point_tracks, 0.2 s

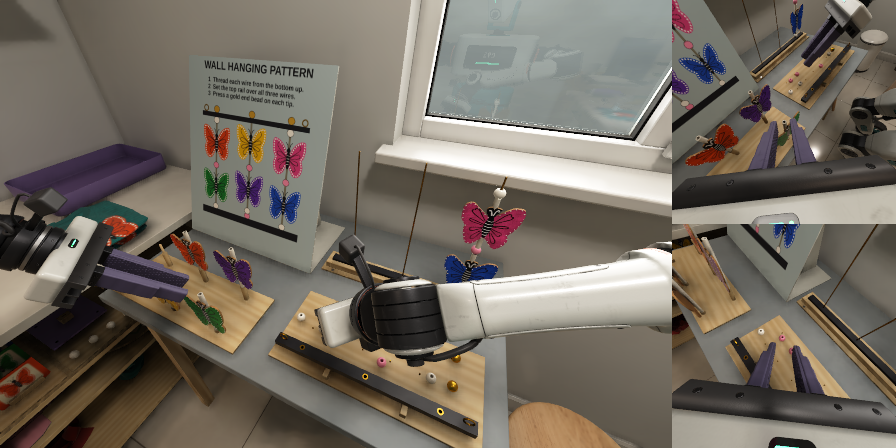R 9 159 503, -23 28 93, 93 -21 29, 31. L -270 107 470, 66 42 62, 34 56 -75, 23. Base. Camera 1246, 0 -80 -60
0: (360.8, 311.2, 0.391)
1: (327.1, 314.1, 0.495)
2: (352.9, 305.6, 0.510)
10: (92.4, 262.3, 0.396)
11: (176.0, 295.4, 0.454)
12: (178.3, 276.9, 0.486)
base: (0.000, 0.000, 0.000)

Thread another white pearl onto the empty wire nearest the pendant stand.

0: (343.9, 322.0, 0.399)
1: (314.6, 322.4, 0.504)
2: (340.4, 314.0, 0.519)
10: (92.1, 262.2, 0.396)
11: (175.8, 295.3, 0.454)
12: (178.1, 276.7, 0.486)
